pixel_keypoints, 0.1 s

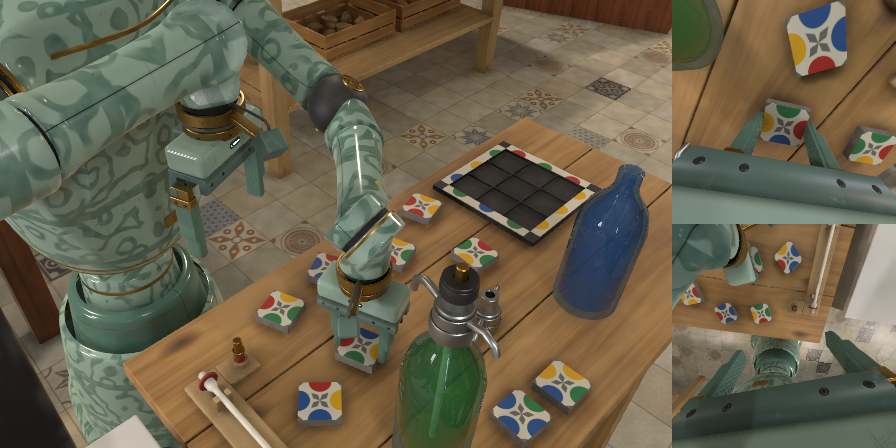R -127 -11 715, 0 76 65, -44 59 -68, 110. L 36 165 845, 1 76 65, -89 -29 35, 55. Base. Camera 1465, -1 -76 -65

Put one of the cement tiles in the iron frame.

R378352500421438500359534500 L535548493510632489555650500
